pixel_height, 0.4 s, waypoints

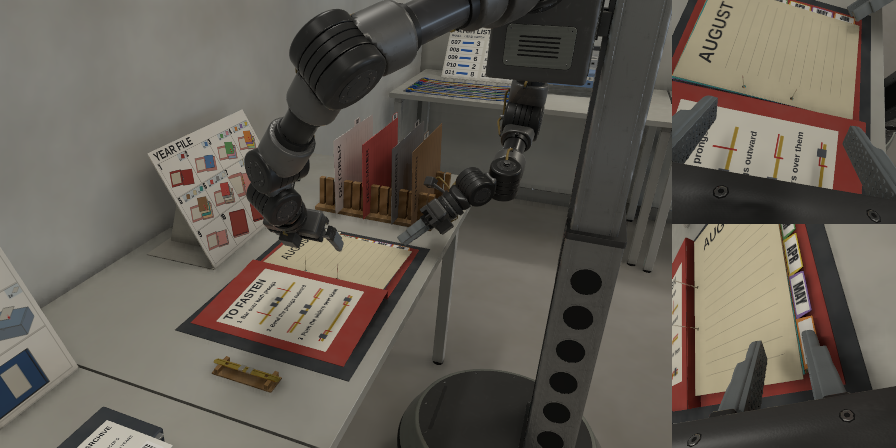R 176 652 1285, -77 63 -10, 33 53 78, 32. L -44 545 1068, 28 71 65, 92 0 -40, 110. Base. Camera 690, 0 43 90, 100 -1 0

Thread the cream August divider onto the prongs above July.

R380232058500500500500 L311238145500501501500 B500500500
